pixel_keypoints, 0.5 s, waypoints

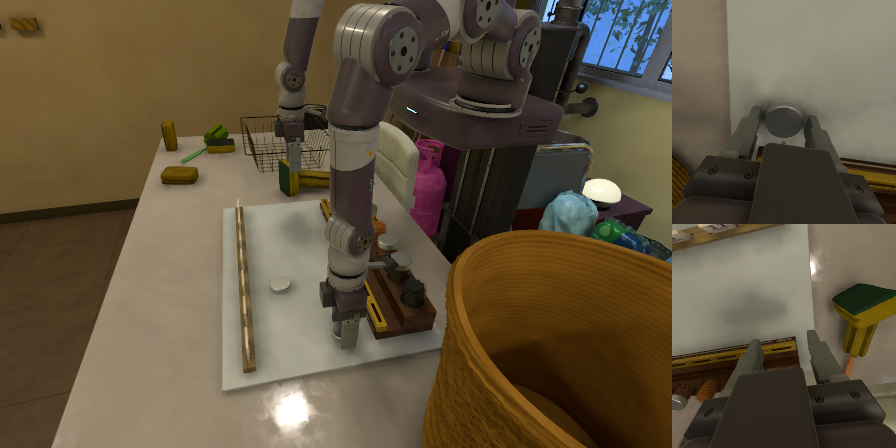R -117 -169 1021, -3 84 54, -24 -53 81, 59. L 15 202 719, -3 84 54, -25 -53 81, 59. Base. Camera 582, 3 -84 -54

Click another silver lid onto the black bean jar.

R456342500459416500455399500 L510586502503637496511676511 B500500500
